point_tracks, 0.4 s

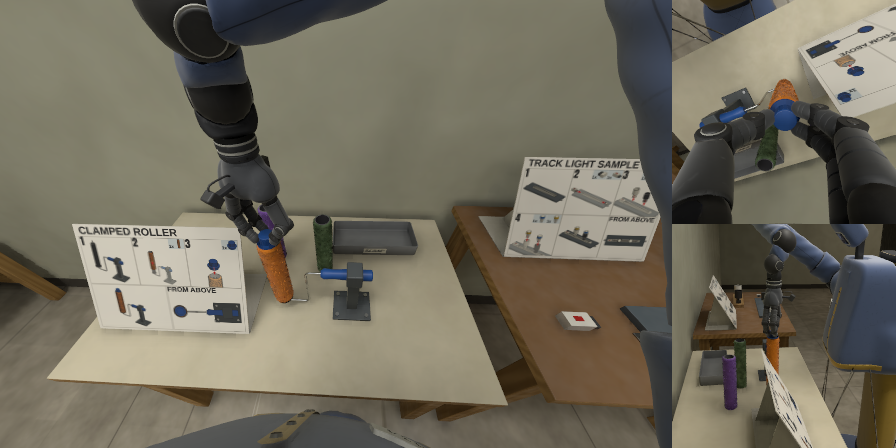R -148 20 469, 0 72 69, -88 -32 34, 20, tips 0 -23 176, 15 19 177, -15 20 178. Camera 1388, 0 -72 -69
0: (249.2, 184.4, 0.386)
1: (272.0, 235.8, 0.462)
2: (257.2, 229.3, 0.476)
3: (0.000, -0.023, 0.176)
4: (0.015, 0.019, 0.177)
5: (-0.015, 0.020, 0.178)

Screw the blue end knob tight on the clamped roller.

0: (248.4, 183.8, 0.385)
1: (274.7, 234.2, 0.464)
2: (253.0, 230.2, 0.473)
3: (0.000, -0.028, 0.177)
4: (0.015, 0.025, 0.178)
5: (-0.015, 0.026, 0.178)
